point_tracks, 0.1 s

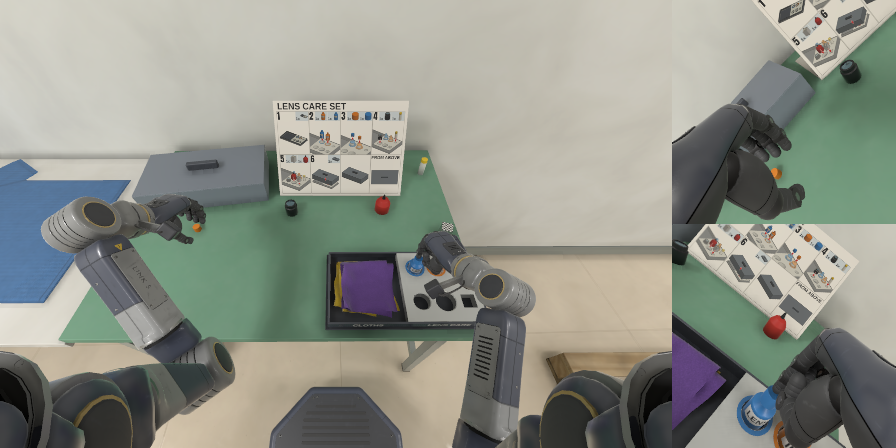R 215 83 660, -15 34 93, -19 -93 32, 0, tips 21 44 80, 17 50 125, 6 43 74, -10 40 66, -23 38 60. L -339 12 622, 2 51 86, -17 85 -50, 40, tips 15 -19 124, 21 -74 125, 4 -74 125, -12 -75 122, -28 -77 109. Base. Head 0 52. Camera 1498, 0 -62 -78
0: (445.4, 242.6, 0.549)
1: (420.9, 259.4, 0.657)
2: (418.7, 251.8, 0.663)
3: (0.021, 0.044, 0.080)
4: (0.017, 0.050, 0.125)
5: (0.006, 0.043, 0.074)
6: (-0.010, 0.040, 0.066)
7: (-0.023, 0.038, 0.060)
10: (163.7, 198.5, 0.519)
11: (187.6, 239.0, 0.607)
12: (198.6, 217.5, 0.637)
13: (0.015, -0.019, 0.124)
14: (0.021, -0.074, 0.125)
15: (0.004, -0.074, 0.125)
16: (-0.012, -0.075, 0.122)
17: (-0.028, -0.077, 0.109)
base: (0.000, 0.000, 0.000)
head: (0.000, 0.900)

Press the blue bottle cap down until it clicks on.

0: (445.4, 242.7, 0.549)
1: (420.9, 259.5, 0.657)
2: (418.6, 251.8, 0.663)
4: (0.017, 0.048, 0.125)
5: (0.006, 0.043, 0.075)
6: (-0.010, 0.040, 0.067)
7: (-0.022, 0.038, 0.060)
10: (163.8, 198.4, 0.519)
11: (187.7, 238.9, 0.607)
12: (198.7, 217.5, 0.637)
13: (0.015, -0.020, 0.124)
16: (-0.012, -0.076, 0.122)
17: (-0.028, -0.078, 0.109)
head: (0.002, 0.898)
